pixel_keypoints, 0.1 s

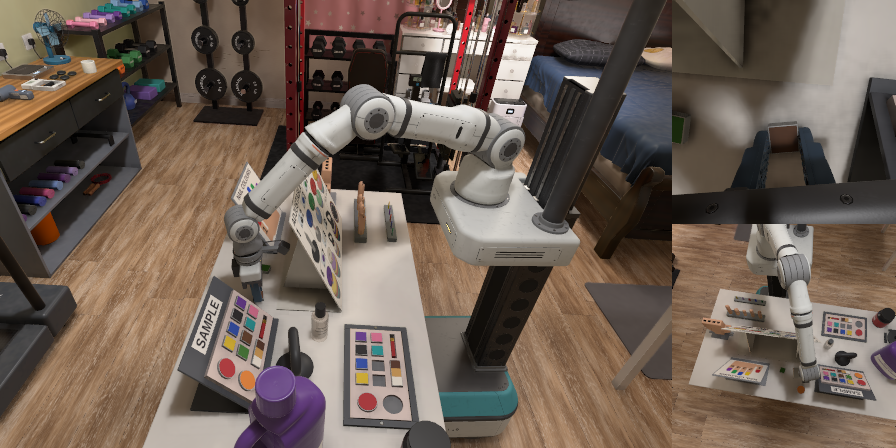R -203 177 1071, 5 79 60, 16 59 -79, 26. Camera 1607, 5 -80 -59

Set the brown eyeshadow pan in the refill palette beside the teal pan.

R412543492420587490420603495
